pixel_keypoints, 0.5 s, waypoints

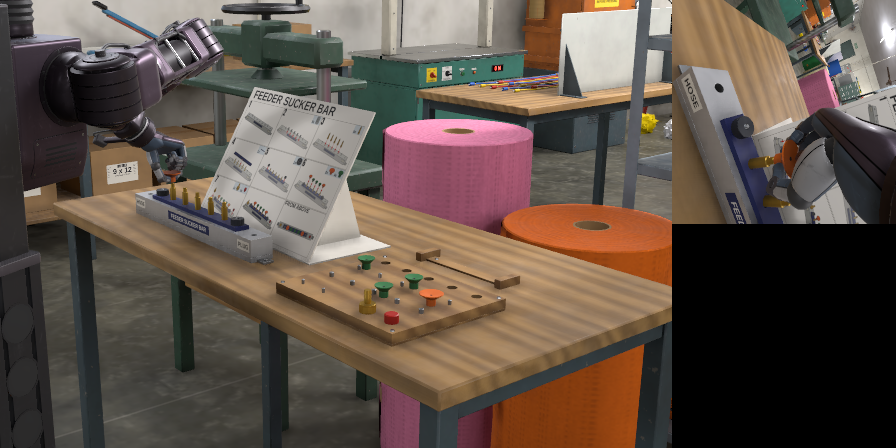R -333 -88 2012, 34 93 16, 49 -32 81, 5, tips 15 26 91, 15 48 92, 5 37 56, -8 35 49, -18 34 45. Base. Camera 550, 0 -96 -27

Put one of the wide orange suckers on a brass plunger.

R318357501337441502343437500t500503499i500495498m500500499r500500500l500500500 B500500500
